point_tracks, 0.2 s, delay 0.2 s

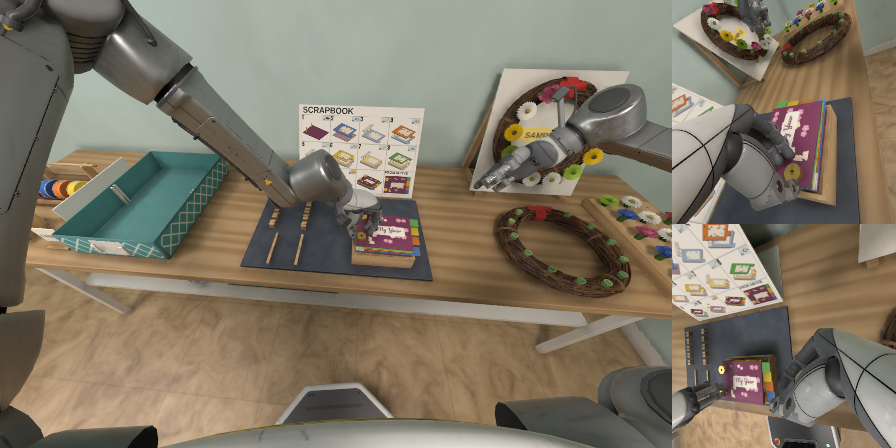R 348 -98 534, -83 55 -2, 5 12 99, 5, tips 16 35 135, 17 66 135, 7 47 80, -11 44 71. L 68 20 591, 0 67 74, -86 38 -34, 27, tips 15 -29 134, 25 -72 135, 6 -72 135, -11 -43 71. Base. Head -3 48. Camera 569, 0 -67 -75
0: (524.2, 153.8, 0.537)
1: (485.9, 179.8, 0.522)
2: (479.6, 183.0, 0.546)
3: (0.016, 0.035, 0.135)
4: (0.017, 0.066, 0.135)
5: (0.007, 0.047, 0.080)
6: (-0.011, 0.044, 0.071)
10: (365.6, 195.3, 0.503)
11: (353.6, 234.1, 0.583)
12: (368.5, 227.1, 0.599)
13: (0.015, -0.029, 0.134)
14: (0.025, -0.072, 0.135)
15: (0.006, -0.072, 0.135)
16: (-0.011, -0.043, 0.071)
base: (0.000, 0.000, 0.000)
head: (-0.052, 0.837)

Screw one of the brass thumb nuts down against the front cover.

0: (524.3, 153.8, 0.537)
1: (486.1, 179.8, 0.522)
2: (479.6, 183.1, 0.547)
10: (365.7, 195.6, 0.503)
11: (360.4, 237.2, 0.578)
12: (361.8, 223.5, 0.608)
13: (0.015, -0.028, 0.134)
15: (0.006, -0.071, 0.135)
16: (-0.011, -0.043, 0.072)
